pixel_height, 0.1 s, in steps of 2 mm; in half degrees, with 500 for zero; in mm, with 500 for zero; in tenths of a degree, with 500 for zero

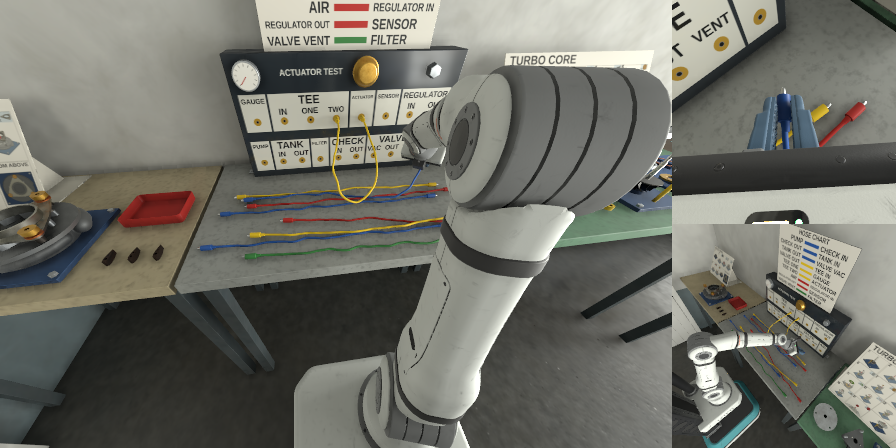R 279 348 652, 38 66 65, 87 -1 -49, 12. Base. Camera 1278, 0 69 72, 100 0 0

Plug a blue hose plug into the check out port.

R413161465499480501488 B500500500
